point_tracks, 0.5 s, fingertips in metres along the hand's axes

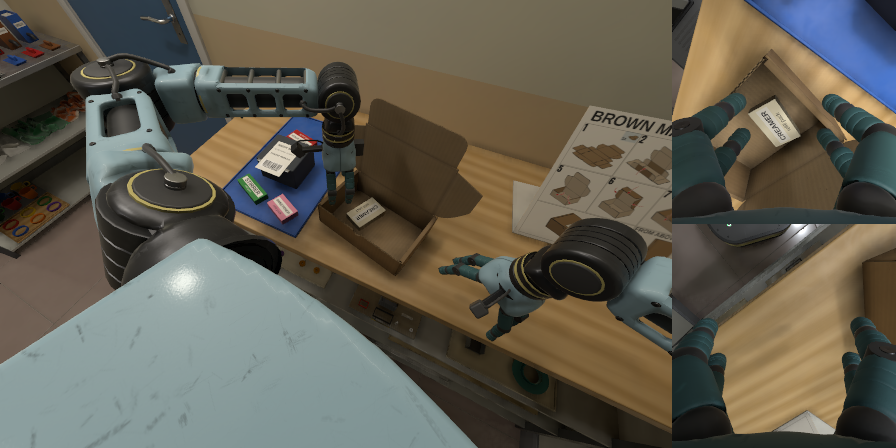R 256 133 469, -7 44 90, -49 -80 35, 112, tips 18 -66 131, 19 66 131, -19 66 131, -19 -66 131. L 6 -90 590, 1 53 85, -9 -84 53, 65, tips 19 41 131, 19 -41 131, -19 -41 131, -19 41 131. Base. Head 47 57. Camera 1427, 0 -54 -84
0: (521.0, 279.7, 0.361)
1: (499.6, 328.8, 0.446)
2: (450.8, 264.5, 0.492)
3 thumb: (0.018, -0.066, 0.131)
4 index: (0.019, 0.066, 0.131)
5 middle: (-0.019, 0.066, 0.131)
6 ring: (-0.019, -0.066, 0.131)
10: (337.5, 142.8, 0.488)
11: (335.9, 170.7, 0.612)
12: (339.5, 198.8, 0.567)
13 thumb: (0.019, 0.041, 0.131)
14 index: (0.019, -0.041, 0.131)
15 middle: (-0.019, -0.041, 0.131)
16 ring: (-0.019, 0.041, 0.131)
base: (0.000, 0.000, 0.000)
head: (0.815, 1.000)

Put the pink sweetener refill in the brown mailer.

0: (521.2, 279.8, 0.361)
1: (499.7, 328.8, 0.446)
2: (451.0, 264.6, 0.492)
10: (280.1, 143.7, 0.491)
11: (302.7, 174.3, 0.610)
12: (275.7, 196.2, 0.575)
13 thumb: (0.019, 0.042, 0.131)
15 middle: (-0.019, -0.042, 0.131)
